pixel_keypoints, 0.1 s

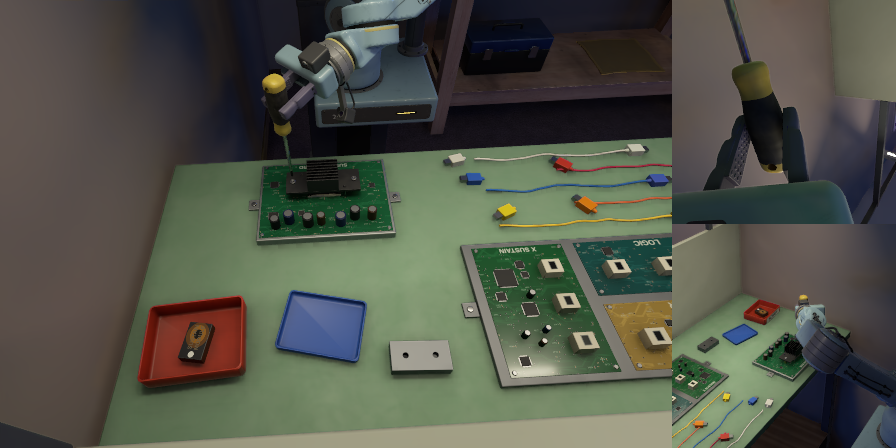R -74 -171 590, -67 72 -18, 71 54 -45, 31. Camera 570, -3 -61 -79

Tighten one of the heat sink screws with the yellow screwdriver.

R505253511446326496455334520
